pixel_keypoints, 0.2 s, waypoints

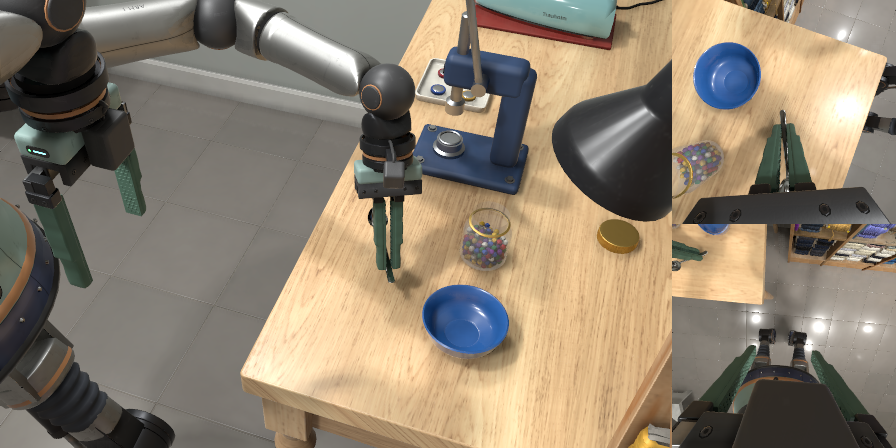R -200 10 644, 0 70 71, -33 67 -66, 80. L 70 47 987, 4 91 42, -99 8 -9, 7. Camera 792, 0 -70 -71

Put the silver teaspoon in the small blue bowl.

R238353500 L564431477560563471577559471
